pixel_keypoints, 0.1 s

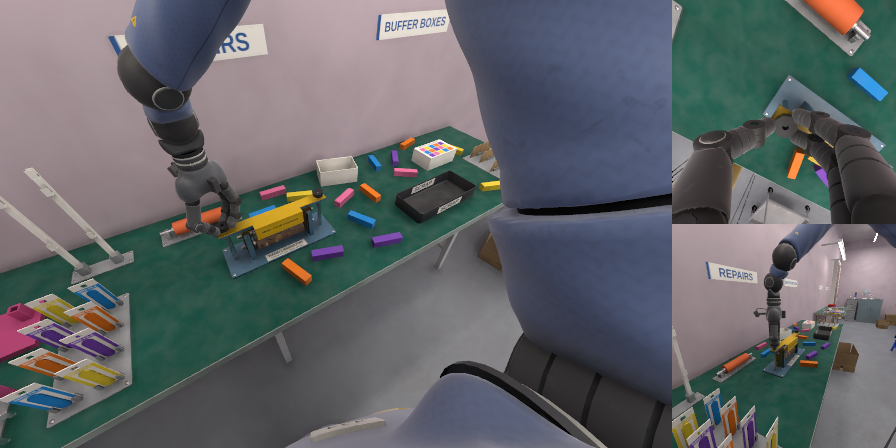R -294 1 643, 0 71 71, 47 -62 63, 19, tips 0 -22 176, 15 20 177, -15 19 177. Base. Camera 1372, 0 -71 -71

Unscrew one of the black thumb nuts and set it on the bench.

R367442498384504504386494493t500505498i500496499m500496499 B500500500
